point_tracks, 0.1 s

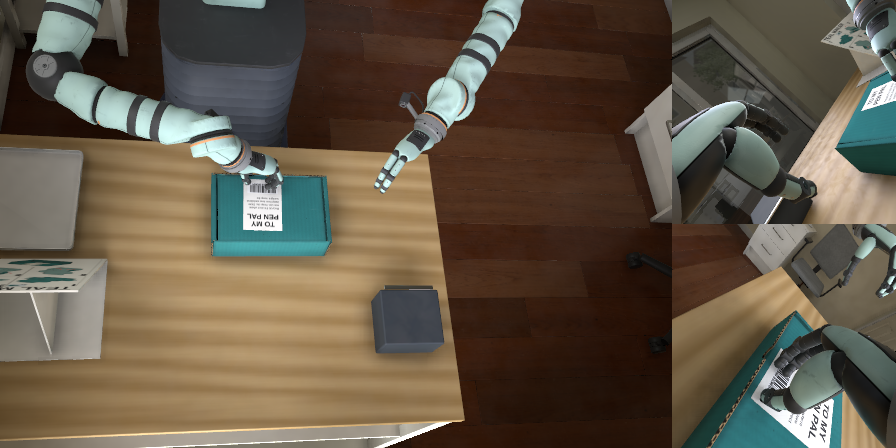R -156 -86 1281, -20 42 89, 98 3 20, 26, tips 13 20 105, 18 59 105, 3 58 105. L 96 -86 1238, -48 74 47, 34 -34 88, 60, tips 13 -3 105, 18 -75 105, 3 -76 106. Base. Camera 1221, 19 -41 -89
0: (263.2, 149.2, 1.175)
1: (245.8, 179.7, 1.277)
2: (268.9, 180.7, 1.286)
3: (0.013, 0.020, 0.105)
4: (0.018, 0.059, 0.105)
5: (0.003, 0.058, 0.105)
10: (418.0, 128.3, 1.181)
11: (390.2, 173.1, 1.273)
12: (379.0, 184.6, 1.203)
13: (0.013, -0.003, 0.105)
14: (0.018, -0.075, 0.105)
15: (0.003, -0.076, 0.106)
base: (0.000, 0.000, 0.000)

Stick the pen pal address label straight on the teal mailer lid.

0: (263.6, 149.3, 1.175)
1: (246.0, 179.7, 1.277)
2: (269.2, 180.7, 1.286)
3: (0.012, 0.020, 0.105)
5: (0.003, 0.059, 0.105)
10: (418.5, 128.9, 1.182)
11: (390.5, 173.6, 1.273)
12: (379.5, 185.0, 1.204)
13: (0.013, -0.004, 0.105)
